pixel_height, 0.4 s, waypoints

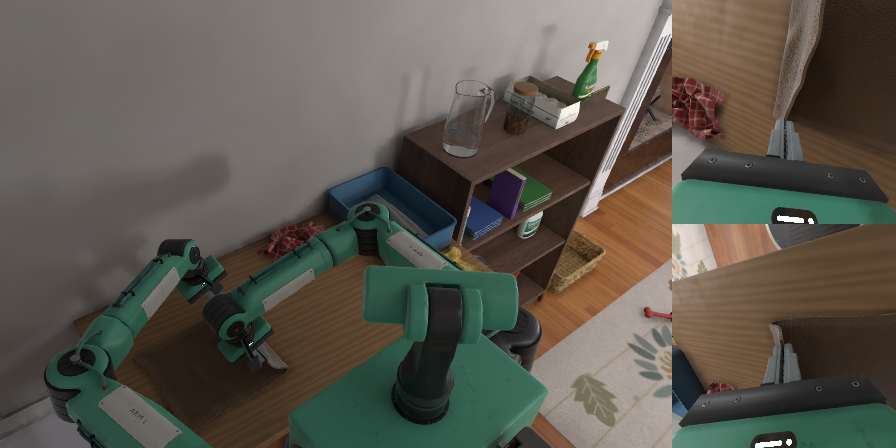R -129 1066 747, 28 93 23, -73 36 -58, 3. L -255 1061 911, 28 93 22, -73 36 -58, 2. Base. Camera 1158, 3 66 75, 100 -4 0

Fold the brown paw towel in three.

R248367073510500487503 L205308077510500486498 B500500500
